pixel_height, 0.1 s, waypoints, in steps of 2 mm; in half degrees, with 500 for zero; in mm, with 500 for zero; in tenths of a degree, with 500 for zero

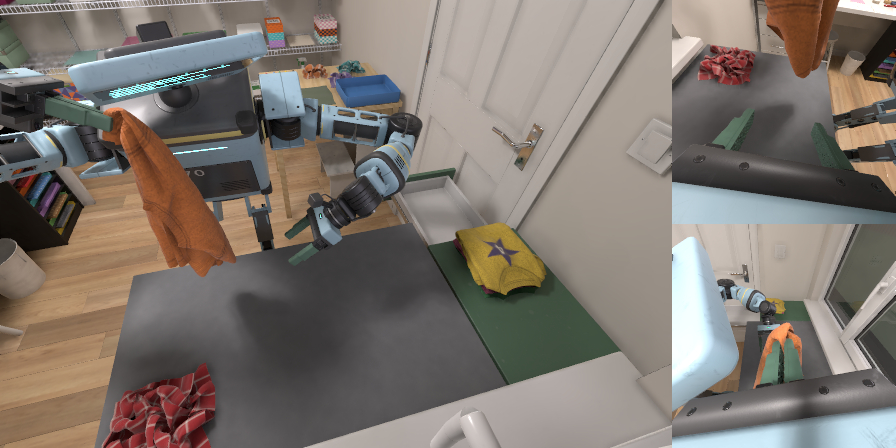R -335 226 418, 90 43 7, 22 -31 -93, 4. L -104 584 476, -78 57 -24, -23 10 97, 80. Base. Camera 1553, 0 73 69, 100 0 0

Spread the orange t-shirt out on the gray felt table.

R104120664500500501496 L292246484500499499500 B500500500
